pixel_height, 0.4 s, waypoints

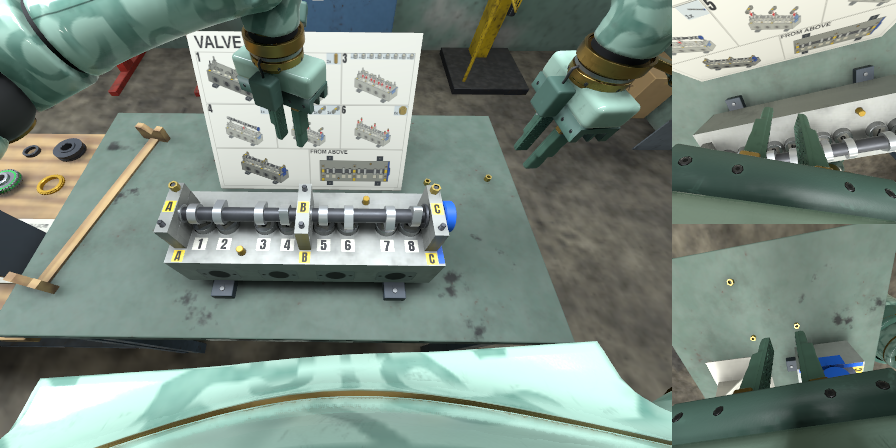R 297 309 298, -1 100 0, 6 0 -100, 27. L -71 310 337, 0 100 0, 89 0 -46, 27. Base. Head -3 61. Camera 519, 0 87 49, 100 0 0

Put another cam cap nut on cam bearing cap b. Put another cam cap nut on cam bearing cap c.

R529151210 L291133209500500500500 B484422386
